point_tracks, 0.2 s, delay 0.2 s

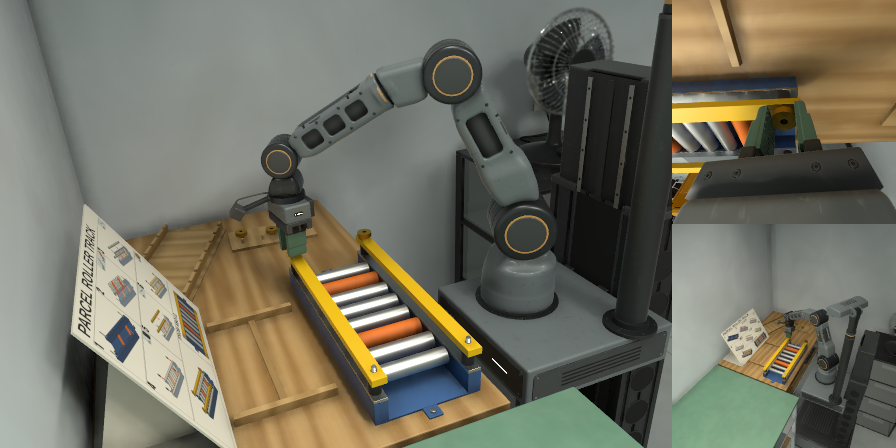R -86 44 1153, 7 91 41, -47 -34 82, 27. Base. Camera 616, -8 -91 -42
0: (285.5, 189.0, 1.103)
1: (296.9, 249.0, 1.134)
2: (287.4, 240.5, 1.172)
base: (0.000, 0.000, 0.000)

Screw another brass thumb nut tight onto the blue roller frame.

0: (285.1, 189.1, 1.103)
1: (293.1, 251.5, 1.126)
2: (291.7, 237.9, 1.182)
